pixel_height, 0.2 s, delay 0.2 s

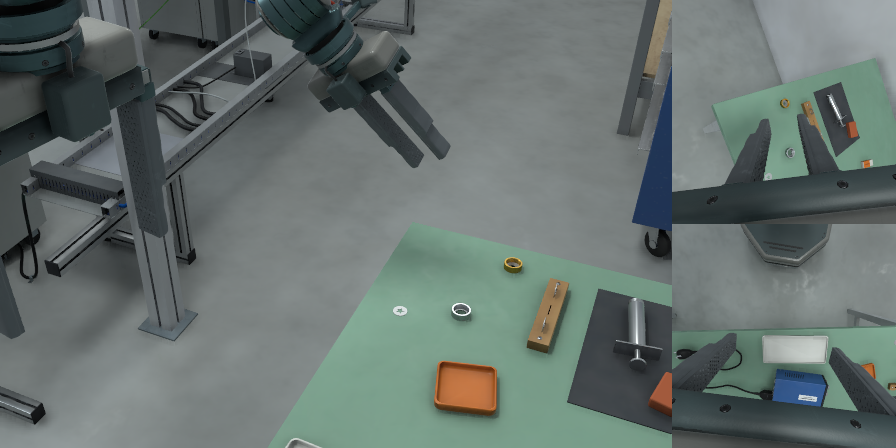R -190 357 455, 0 100 0, 56 0 83, 128. L 113 518 892, 64 76 -6, 64 -58 -51, 37. Camera 691, -1 58 82, 100 1 0

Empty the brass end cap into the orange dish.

R084262334 L465189116544559466500
